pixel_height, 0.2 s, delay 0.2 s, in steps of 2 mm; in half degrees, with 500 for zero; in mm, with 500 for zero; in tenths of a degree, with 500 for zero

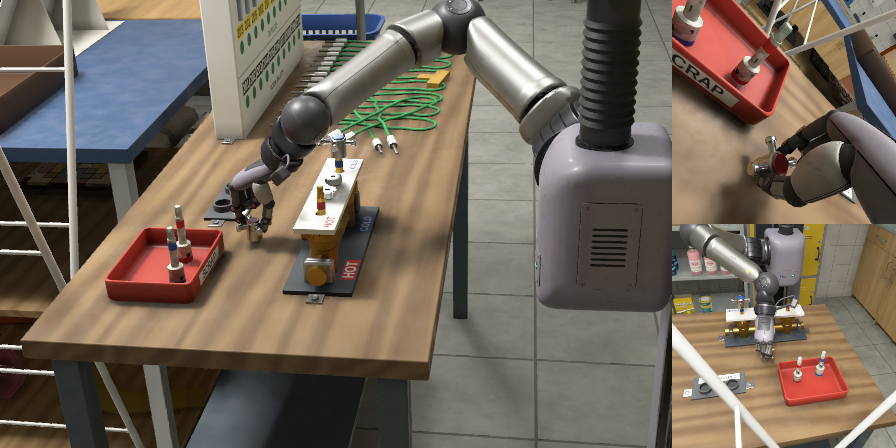R -166 661 1351, 0 100 0, -91 0 42, 10, tips 13 23 104, 13 55 105, 6 37 54, -8 34 49. Base. Camera 1495, -3 44 90, 100 6 0

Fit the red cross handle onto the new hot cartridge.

R252178456500504500490t501512497i502488496m500501499r500501499 B500500500
